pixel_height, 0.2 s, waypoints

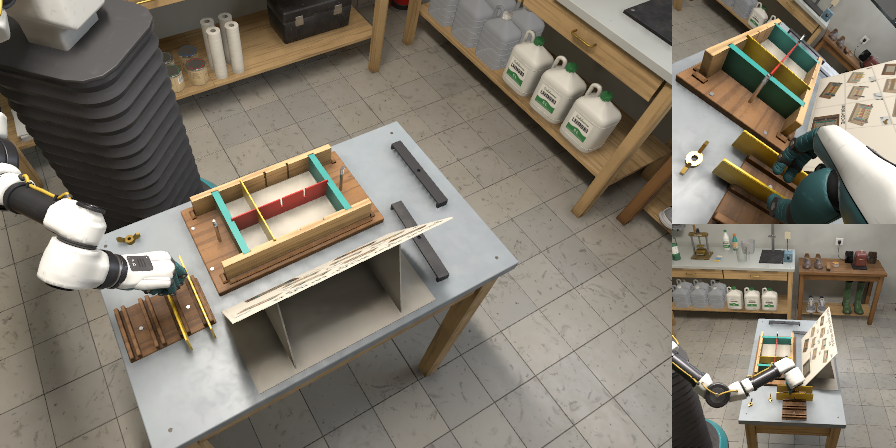R -310 880 439, 0 100 0, 87 0 49, 20, tips 15 30 124, 24 65 125, 6 64 125, -10 40 66, -21 39 59. Base. Camera 970, 3 83 56, 100 -4 0

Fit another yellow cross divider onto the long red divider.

R165291062500499500499t500500500m500500500r500500500l500500499 B500500500
